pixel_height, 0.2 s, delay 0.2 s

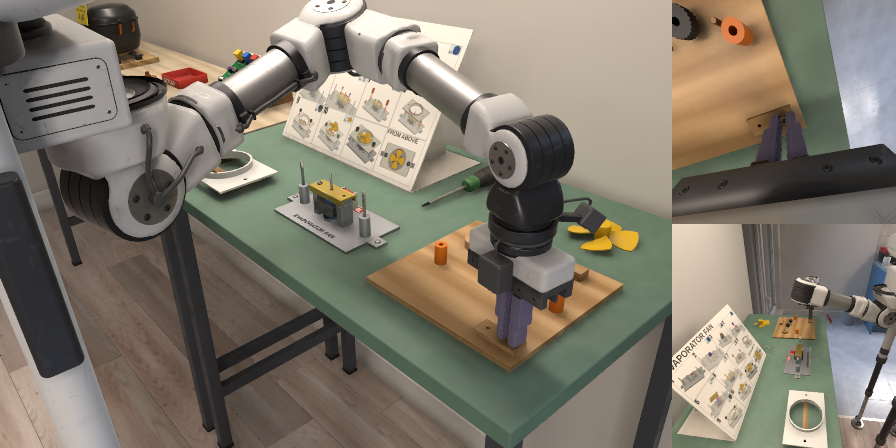R 178 461 558, 0 100 0, 51 0 -86, 8. Base. Camera 483, -3 48 88, 100 6 0

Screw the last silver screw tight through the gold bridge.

R503303052500496500492
